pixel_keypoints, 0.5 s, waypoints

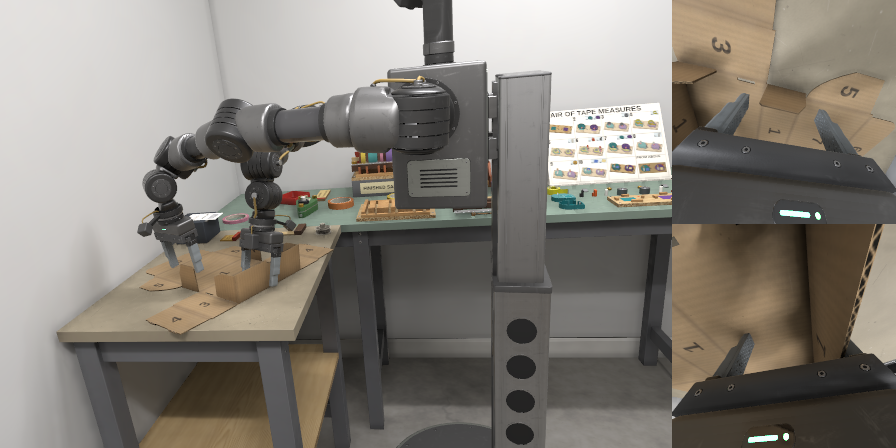R -194 136 1209, -7 99 9, 79 11 -60, 90. L -376 101 1196, 19 92 35, -80 -6 60, 92. Base. Camera 1365, -10 -95 -30

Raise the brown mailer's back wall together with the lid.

R425513505407578505439588501 L341507494344569494371577493 B500500500
